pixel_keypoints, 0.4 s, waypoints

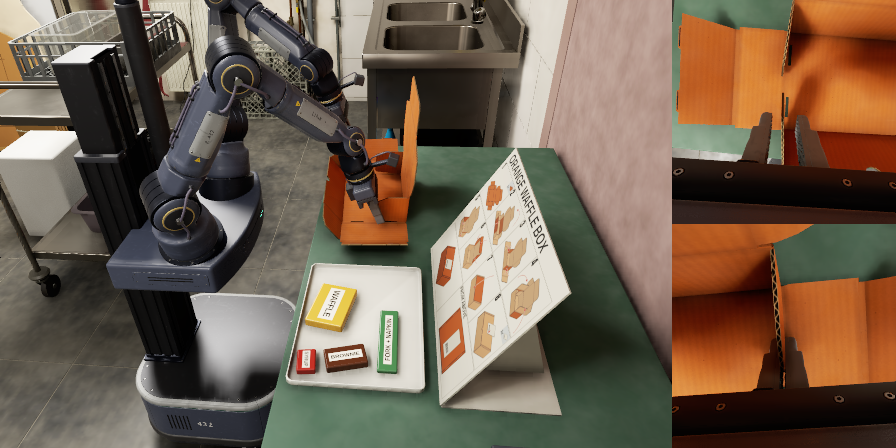R 108 -16 1284, 39 77 51, -5 57 -82, 2. L 42 -234 1433, 41 76 50, -7 57 -82, 24. Base. Camera 744, -4 -82 -57

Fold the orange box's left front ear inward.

R527437506542494504542499509 L500347523519408516519392526 B500500500
